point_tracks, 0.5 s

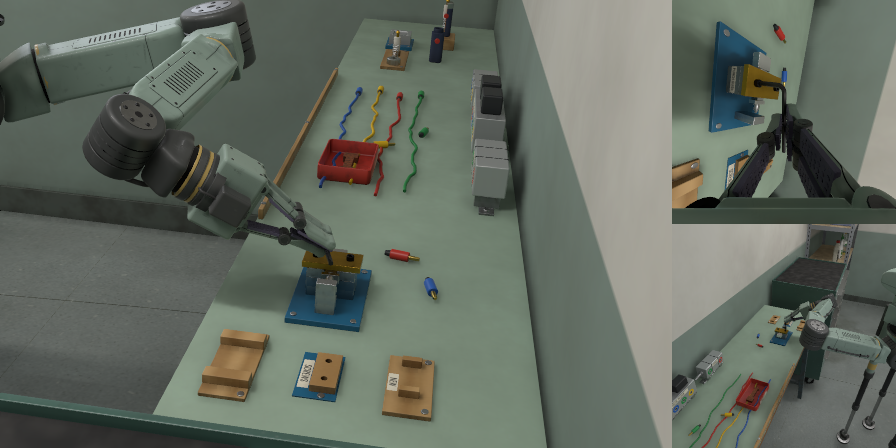R -23 18 967, 82 45 35, 55 -78 -29, 4. Base. Camera 543, 6 -90 -44
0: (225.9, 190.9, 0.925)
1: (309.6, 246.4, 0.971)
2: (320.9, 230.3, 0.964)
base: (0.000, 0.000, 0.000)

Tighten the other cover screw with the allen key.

0: (222.5, 190.7, 0.936)
1: (306.5, 248.3, 0.973)
2: (315.9, 235.4, 0.967)
